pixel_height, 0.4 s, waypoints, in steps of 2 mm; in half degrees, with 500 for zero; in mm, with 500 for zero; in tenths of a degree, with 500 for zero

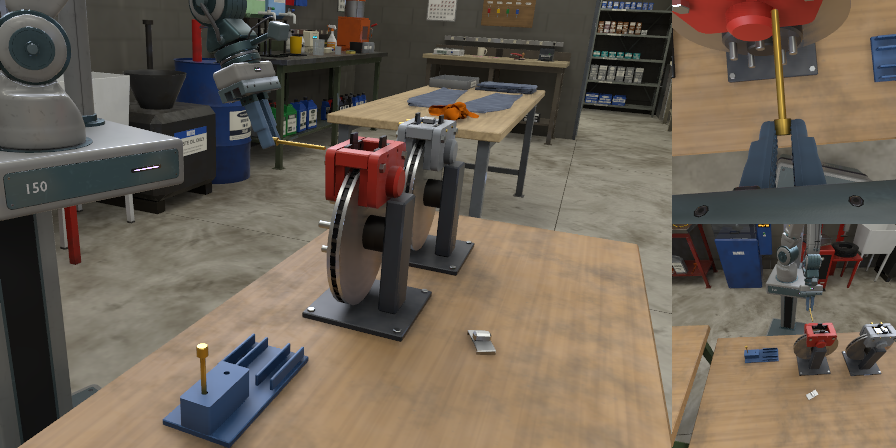R -97 182 947, 39 91 -17, -39 0 -92, 11. Base. Camera 1195, 2 32 95, 100 -5 0

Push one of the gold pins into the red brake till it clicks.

R298142507499499499490 B500500500
